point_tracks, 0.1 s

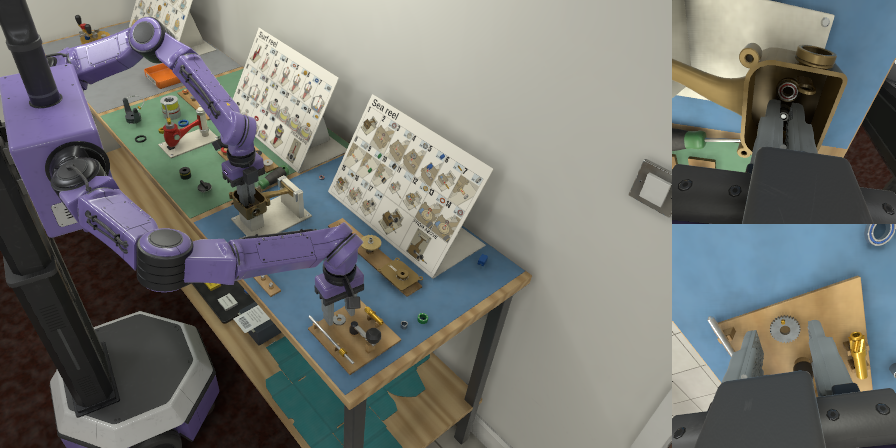R 7 198 1289, 0 74 67, 88 -32 36, 44. L -231 -66 1508, -1 74 67, -79 41 -46, 8. Base. Camera 1043, 0 -74 -67
0: (338.5, 275.0, 1.208)
1: (325.5, 317.4, 1.277)
2: (350.7, 306.6, 1.300)
10: (241.3, 160.0, 1.427)
11: (241.3, 199.8, 1.501)
12: (250.8, 195.6, 1.514)
base: (0.000, 0.000, 0.000)

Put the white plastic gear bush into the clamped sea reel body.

0: (338.4, 274.9, 1.208)
1: (325.4, 317.4, 1.277)
2: (350.6, 306.5, 1.300)
10: (241.4, 160.0, 1.427)
11: (238.9, 200.9, 1.497)
12: (253.3, 194.5, 1.517)
